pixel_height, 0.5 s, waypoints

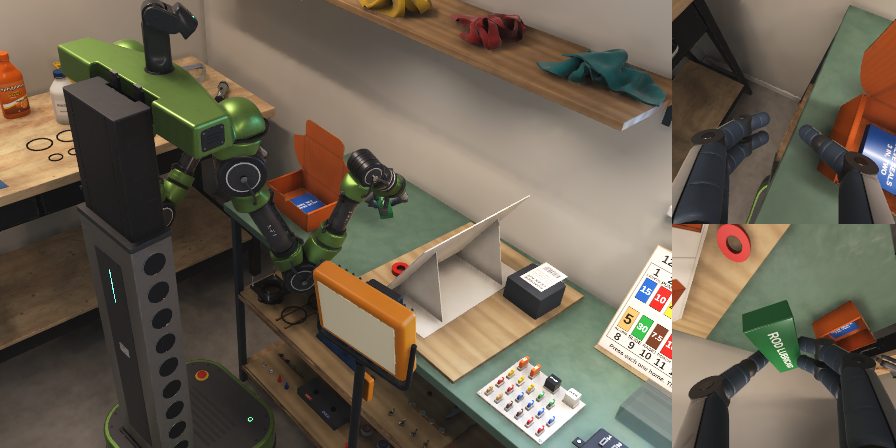R 186 1087 1603, -1 82 57, -100 -3 4, 28, tips 0 -24 145, 12 22 146, -12 21 146. L -210 1197 2007, 28 81 51, 88 0 -48, 32, tips 0 25 146, 12 -24 147, -12 -24 147. Base. Camera 1315, 3 59 81, 100 -5 0

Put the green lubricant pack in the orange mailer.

R347194168496497506485t500510497i500489496m500493498 L256155118500500500501t500499500i500500500m500500500 B500500500
